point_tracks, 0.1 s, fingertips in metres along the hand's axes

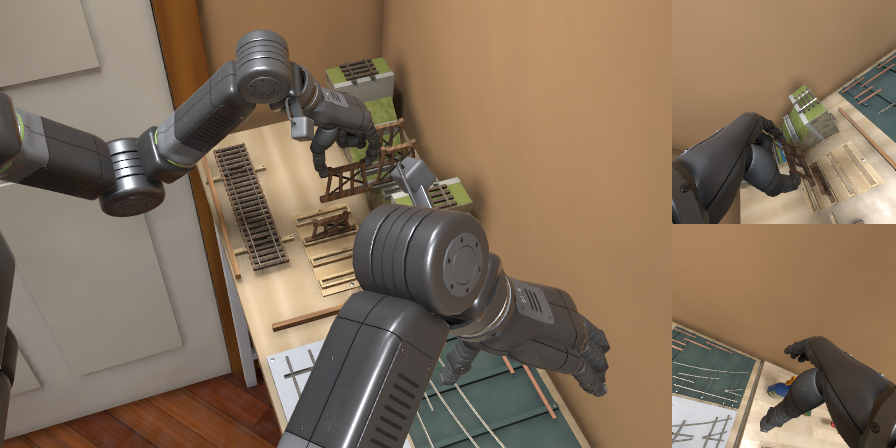R 159 126 686, 1 65 76, 99 -12 10, 96, tips 15 -12 123, 21 106 124, 4 106 125, -13 107 122, -28 104 102. L 16 -88 1130, 2 65 76, -94 26 -20, 35, tips 15 -12 124, 16 -80 126, 6 -44 63, -10 -41 56, -22 -41 51. Base. Camera 964, -1 -65 -76
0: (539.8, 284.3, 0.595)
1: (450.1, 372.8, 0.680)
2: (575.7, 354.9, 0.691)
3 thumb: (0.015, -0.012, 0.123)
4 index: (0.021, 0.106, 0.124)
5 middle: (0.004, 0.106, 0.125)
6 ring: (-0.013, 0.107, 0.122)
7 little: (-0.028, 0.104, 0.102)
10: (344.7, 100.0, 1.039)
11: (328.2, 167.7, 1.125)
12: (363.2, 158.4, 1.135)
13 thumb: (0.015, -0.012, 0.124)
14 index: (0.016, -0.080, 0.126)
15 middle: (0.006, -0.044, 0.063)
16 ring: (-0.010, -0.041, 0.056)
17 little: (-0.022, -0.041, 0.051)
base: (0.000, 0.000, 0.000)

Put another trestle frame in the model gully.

10: (345.7, 60.8, 1.036)
11: (335.0, 130.3, 1.124)
12: (360.3, 123.6, 1.132)
13 thumb: (0.016, -0.030, 0.122)
14 index: (0.017, -0.061, 0.123)
15 middle: (0.006, -0.045, 0.062)
16 ring: (-0.010, -0.042, 0.056)
17 little: (-0.021, -0.041, 0.051)
